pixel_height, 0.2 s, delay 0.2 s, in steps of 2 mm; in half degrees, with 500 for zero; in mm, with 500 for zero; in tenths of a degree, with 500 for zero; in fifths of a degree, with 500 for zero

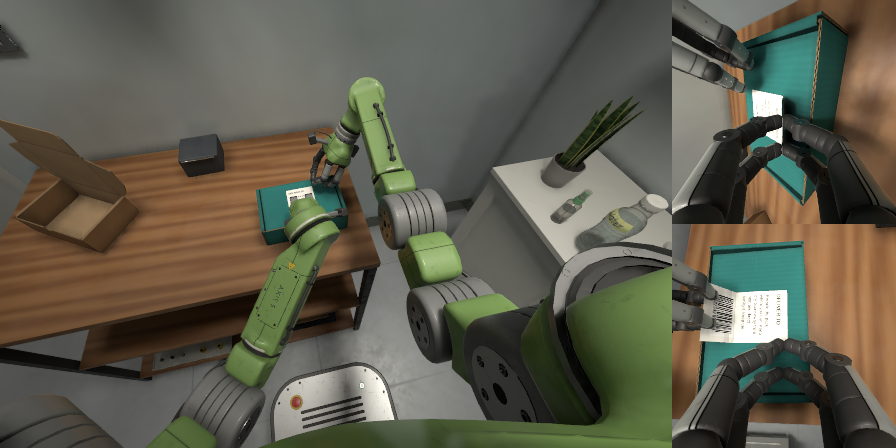R -45 573 532, -45 88 -15, -26 3 97, 0, tips 19 -6 146, 18 7 146, -18 5 145, -18 -7 146. L -84 572 420, -18 70 69, 17 71 -68, 0, tips 19 4 146, 18 -8 145, -18 -8 145, -18 4 146. Base. Head -12 56. Camera 1469, 0 83 56, 100 0 0

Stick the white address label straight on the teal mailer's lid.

R319181445499500500500t500502498i500496498m500498499r500502499 L303210449500500500501t499492496i500509496m500510496r500490495 B500500500
